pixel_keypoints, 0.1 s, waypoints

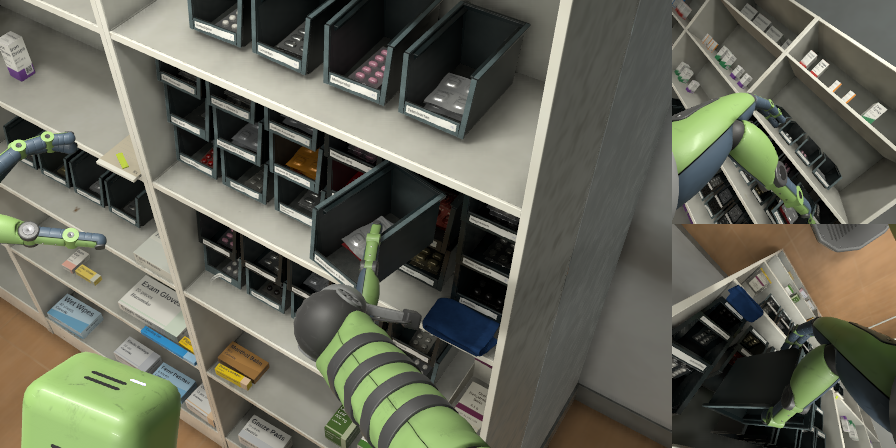R 49 48 1114, 21 -64 74, -6 75 66, 94, tips 15 -11 144, 23 97 144, 6 99 144. L -280 -36 893, 91 -25 34, 39 79 -47, 118, tips 15 27 141, 23 -110 144, 6 -110 144. Camera 1086, -4 -68 -74

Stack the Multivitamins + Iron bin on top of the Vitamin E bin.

R553637483551498491546580482t501512502i499487500m500493500 L135491500260526500229380500
